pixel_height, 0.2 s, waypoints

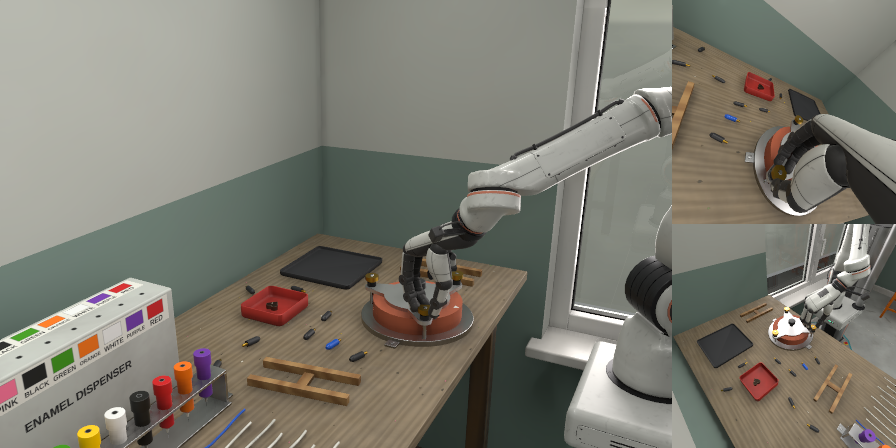R 171 562 1131, 0 100 0, -55 0 84, 19, tips 21 47 176, 34 88 178, 9 85 177, -14 58 83, -30 58 75. Base. Camera 648, 0 33 95, 100 1 0

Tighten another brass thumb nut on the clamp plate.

R426304086500537500485t503524492i498487496m499490496r499501497l500501498 B500500500
